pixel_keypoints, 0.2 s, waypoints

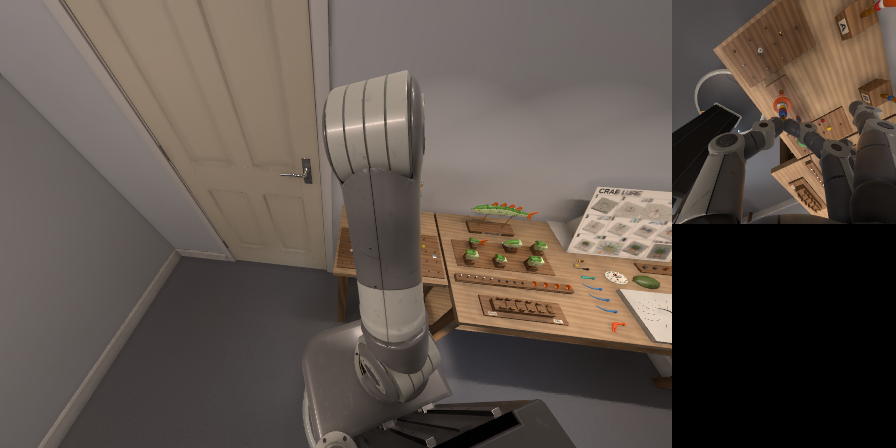R 188 3 833, 2 62 79, 66 -60 45, 0, tips 0 -11 175, 30 94 177, 0 9 176, -30 93 177. Camera 871, 0 -64 -77

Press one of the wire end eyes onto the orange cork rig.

R555466498548501498551496498t500501499i500503499m500496498r500503498
